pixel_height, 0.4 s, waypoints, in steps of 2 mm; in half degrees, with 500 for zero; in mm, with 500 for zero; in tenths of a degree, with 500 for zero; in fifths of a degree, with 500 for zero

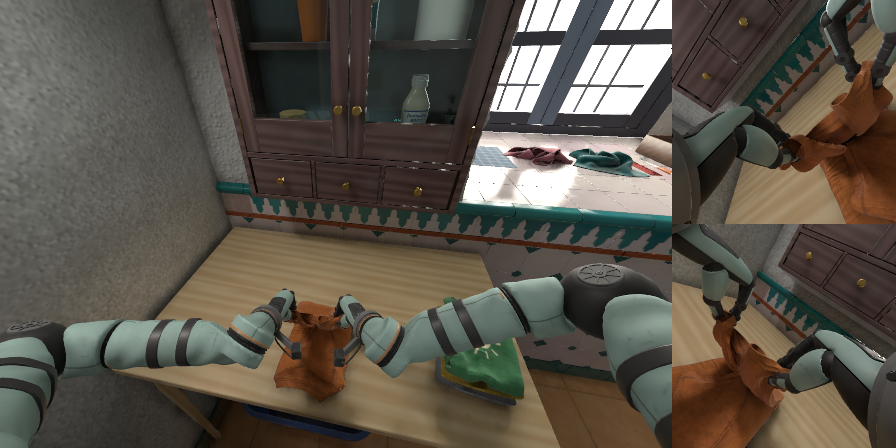R 0 535 339, -33 91 26, -18 -33 93, 1, tips 13 29 105, 18 42 106, 2 43 106. L -117 535 358, 6 94 32, -15 33 -93, 0, tips 13 -29 105, 18 -43 106, 5 -42 105. Base. Head 10 33. Camera 1457, -1 59 80, 100 1 0

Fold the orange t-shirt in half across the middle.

R336338444497504497499t504535481i497477487m502489493 L288331444502496502499t504464481i496524485m499511493 B500500500
